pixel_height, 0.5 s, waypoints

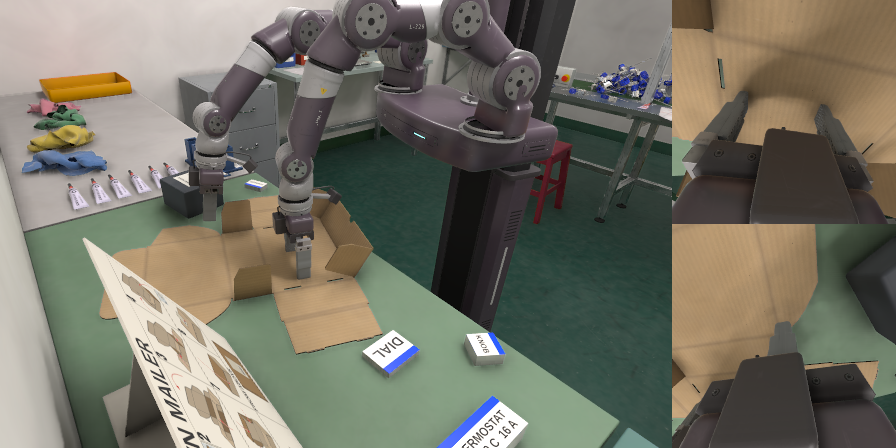R -285 492 859, -13 99 -9, -31 5 95, 0. L -71 530 744, 0 100 0, -32 0 95, 94. Base. Camera 545, 1 51 86, 100 -2 0

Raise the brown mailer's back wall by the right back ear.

R212215051500500501500 L297263003499500499501 B500500500
